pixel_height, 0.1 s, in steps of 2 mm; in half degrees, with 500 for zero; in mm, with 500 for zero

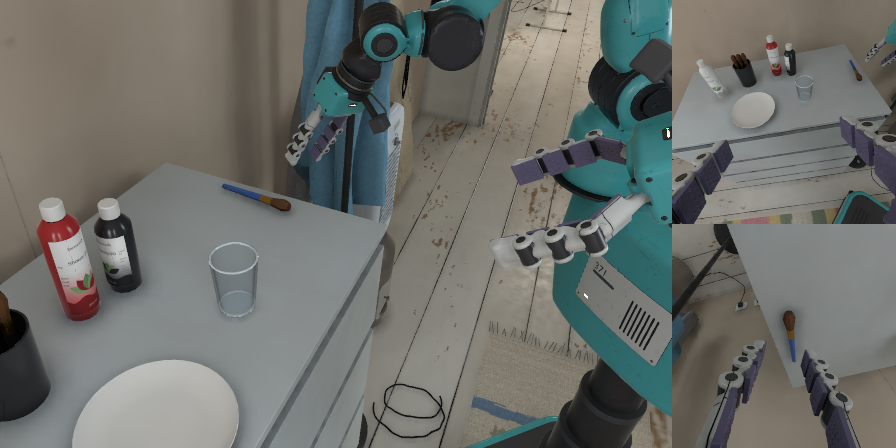R -27 491 871, -42 89 16, -71 -21 -67, 44. L 165 281 408, -75 58 32, 37 -4 93, 116. Camera 1618, 3 60 80, 100 -5 0

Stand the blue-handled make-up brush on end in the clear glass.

R293157557519480502500 L505210669500500500500
